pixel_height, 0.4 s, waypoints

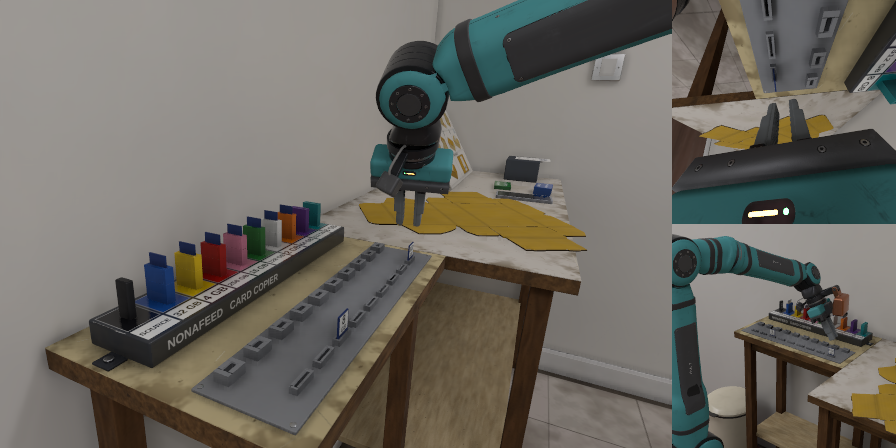R 123 176 644, 12 87 48, -97 -1 26, 16. Camera 258, 1 29 96, 100 -4 0

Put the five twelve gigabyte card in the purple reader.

R411230057500521499500
